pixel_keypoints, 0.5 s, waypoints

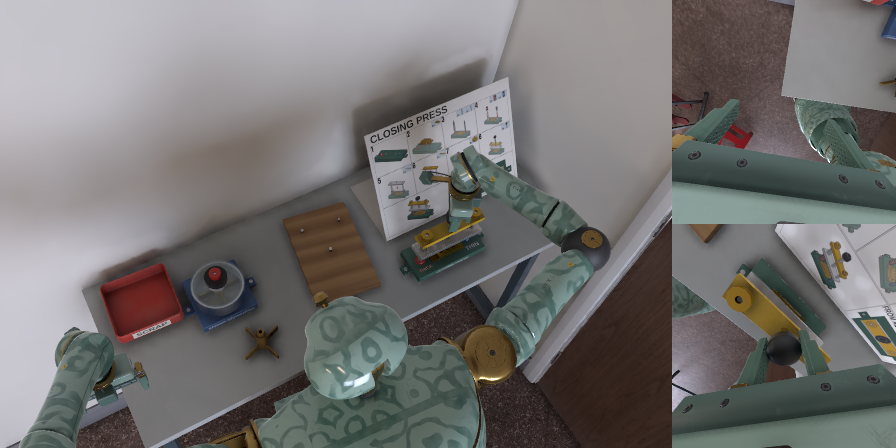R 277 -12 1669, -3 53 85, 7 -85 53, 38. L -425 328 1346, -4 53 85, 91 -34 25, 110. Base. Camera 1559, 3 -53 -85

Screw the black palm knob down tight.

R624448500607497505623485495 L263722500311735500245775500 B500500500
